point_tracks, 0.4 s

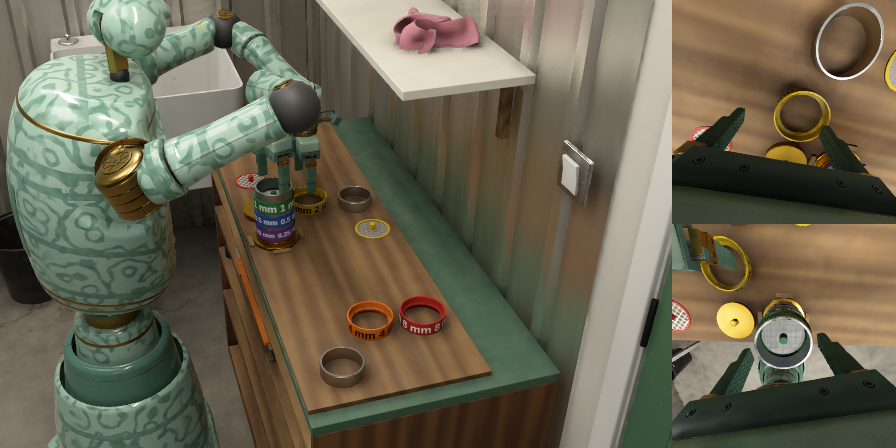R -138 -97 1813, 1 84 54, 53 46 -72, 89. L -76 -115 2006, 0 84 55, 29 52 -80, 104. Base. Camera 1076, 0 -84 -55
0: (269.2, 129.0, 1.748)
1: (260.6, 168.4, 1.852)
2: (284.1, 189.1, 1.774)
10: (302.8, 130.9, 1.941)
11: (310.8, 187.9, 1.957)
12: (297.2, 163.5, 2.056)
base: (0.000, 0.000, 0.000)

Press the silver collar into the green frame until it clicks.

0: (269.6, 134.2, 1.755)
1: (262.9, 174.8, 1.852)
2: (282.5, 192.2, 1.787)
10: (302.9, 130.9, 1.941)
11: (310.8, 188.0, 1.957)
12: (297.3, 163.6, 2.056)
